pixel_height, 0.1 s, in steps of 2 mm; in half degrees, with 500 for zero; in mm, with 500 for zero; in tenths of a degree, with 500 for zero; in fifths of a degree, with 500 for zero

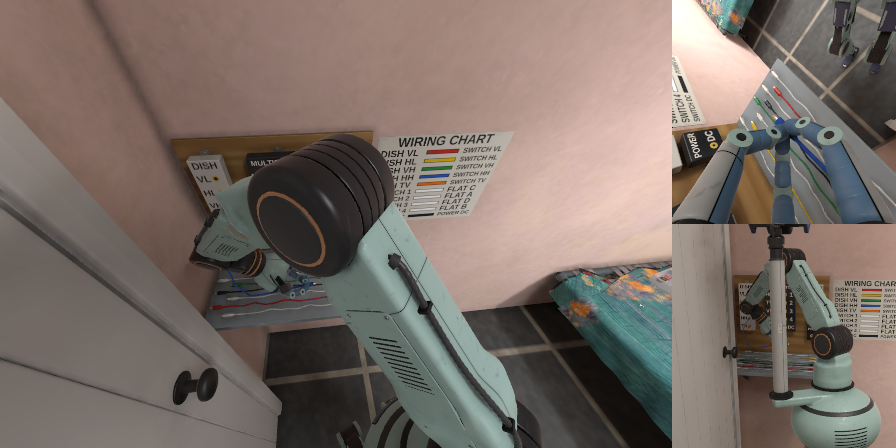R -85 540 335, 63 76 16, -74 65 -19, 0, tips 0 -2 143, 9 3 146, -9 3 146. Base. Head -25 43. Camera 1544, 0 69 73, 100 0 0

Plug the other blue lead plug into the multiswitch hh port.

R304271520499482500536t500522483i465482468m534482468
